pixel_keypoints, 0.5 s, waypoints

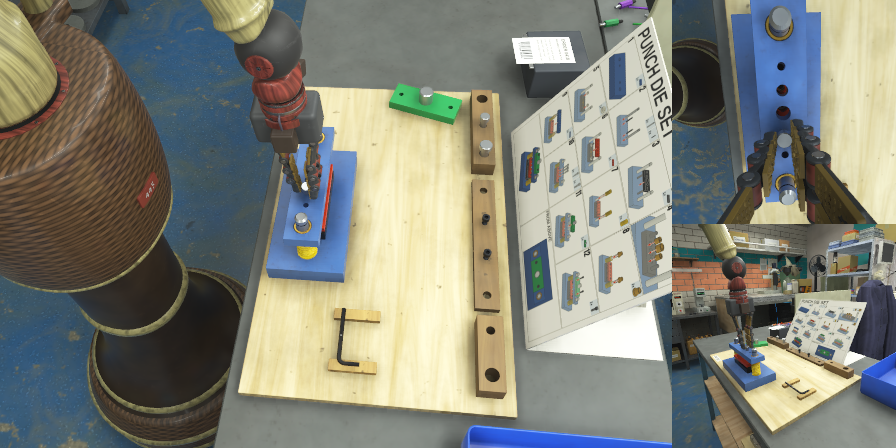R -50 -68 951, 11 53 84, 99 2 -15, 15. Base. Camera 1774, -5 -54 -84

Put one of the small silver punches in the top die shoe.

R455369514459441512476442513 B500500500
